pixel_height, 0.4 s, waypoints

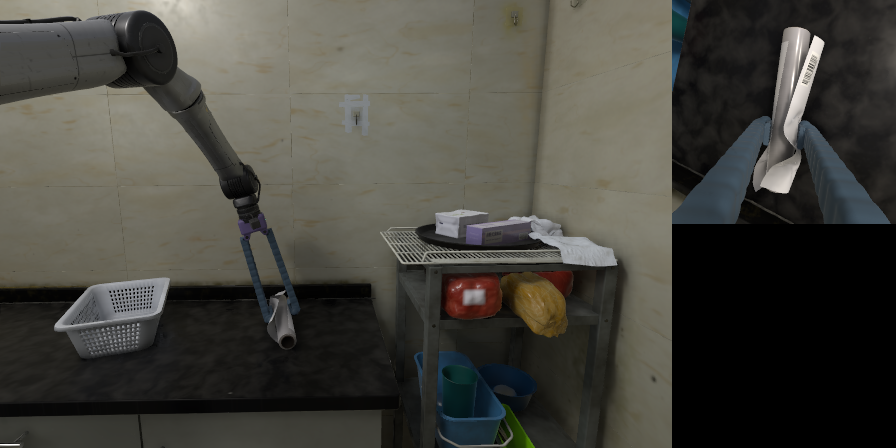R -172 453 1060, 25 97 6, -94 26 -22, 47. Camera 489, 0 17 99, 100 1 0

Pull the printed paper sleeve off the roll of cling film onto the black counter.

R280310036500500500518
